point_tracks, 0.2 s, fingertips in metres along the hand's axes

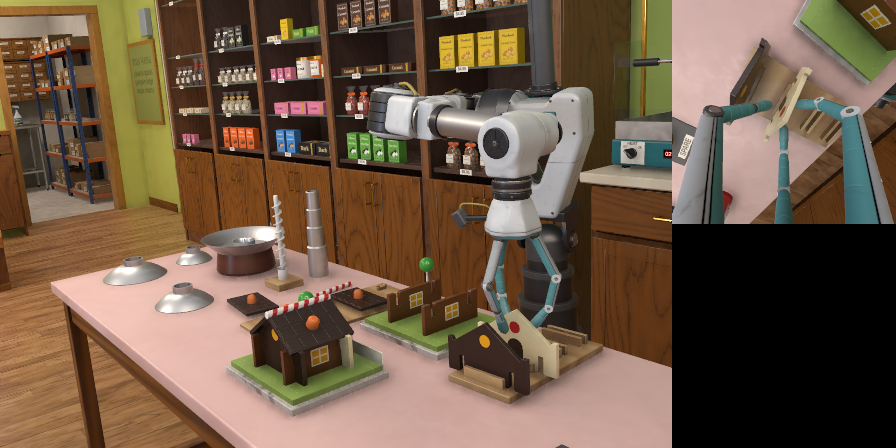R 287 155 1104, 8 97 22, 77 -20 60, 42, tips 0 -27 200, 24 14 200, -24 14 199. Base. Camera 502, -8 -97 -22
0: (512.3, 247.8, 1.077)
1: (502.0, 325.5, 1.085)
2: (525.8, 314.4, 1.122)
3 thumb: (0.000, -0.027, 0.200)
4 index: (0.024, 0.014, 0.200)
5 middle: (-0.024, 0.014, 0.199)
base: (0.000, 0.000, 0.000)

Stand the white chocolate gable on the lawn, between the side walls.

0: (512.4, 249.9, 1.078)
1: (502.1, 327.6, 1.085)
2: (526.0, 316.5, 1.123)
